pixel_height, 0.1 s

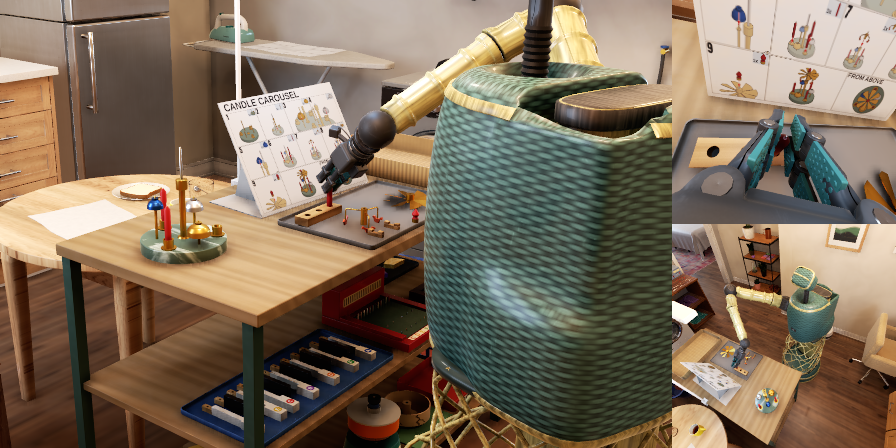R -5 620 2085, -47 69 55, 76 0 65, 13. Base. Camera 708, 1 33 94, 100 -2 0

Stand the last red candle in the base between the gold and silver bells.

R328174103500500500487 B500500500
